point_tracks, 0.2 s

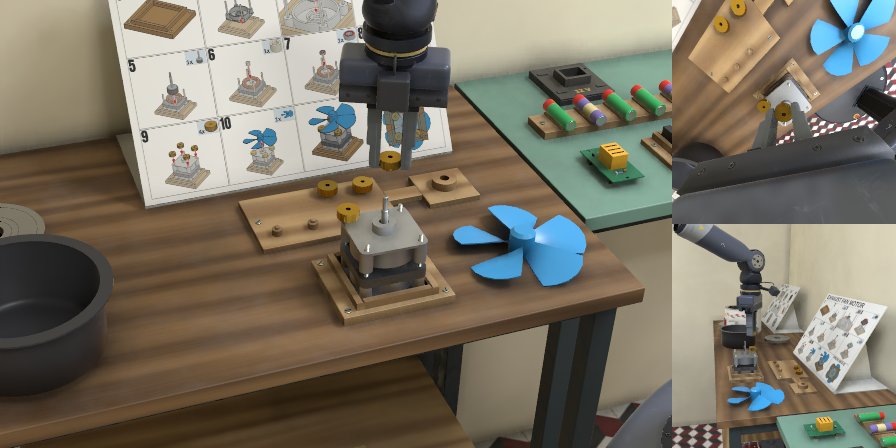R 58 -74 1204, -2 82 57, 100 6 -6, 22. Base. Camera 772, 1 -83 -56
0: (395.0, 52.9, 1.135)
1: (369.8, 153.1, 1.205)
2: (409.0, 155.5, 1.202)
base: (0.000, 0.000, 0.000)

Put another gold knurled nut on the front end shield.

0: (421.0, 78.1, 1.116)
1: (405.8, 181.3, 1.182)
2: (423.9, 178.6, 1.187)
